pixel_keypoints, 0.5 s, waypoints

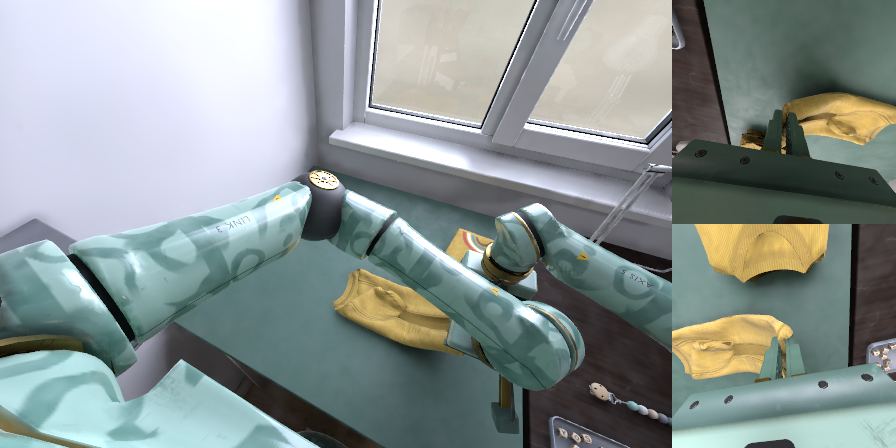R 281 160 525, 1 69 72, 90 31 -31, 7. L 239 221 466, 14 44 88, -91 -30 29, 7. Base. Camera 598, 0 -68 -73

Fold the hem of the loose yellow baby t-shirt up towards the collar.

R658547471628599473646607466 L653659461624665466640674462 B500500500
